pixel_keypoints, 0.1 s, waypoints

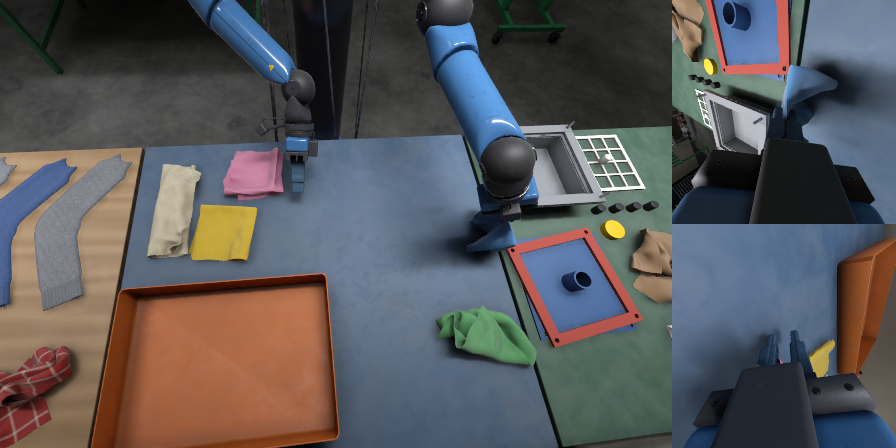R -94 -95 754, -5 91 41, 3 41 -91, 20. L 371 -20 657, 46 35 82, -89 17 42, 6. Base. Camera 704, 6 -39 -92

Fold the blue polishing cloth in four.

R462369498463439500461446500 L661453516658489511676483503 B500500500
